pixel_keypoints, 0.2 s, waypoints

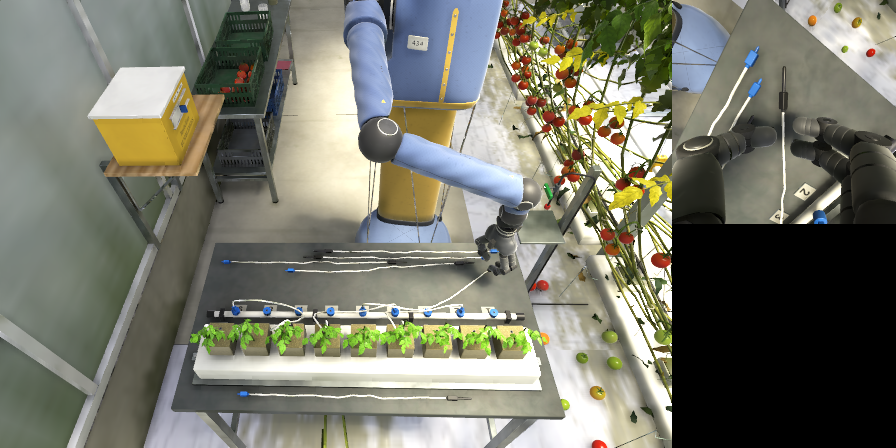R 530 134 1437, 3 64 77, 50 65 -56, 17, tips 0 -20 159, 15 19 160, -15 19 160. Base. Camera 2056, -4 -64 -77

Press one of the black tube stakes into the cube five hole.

R661528507646552508656567504t500500500i500500500m500500500 B500500500
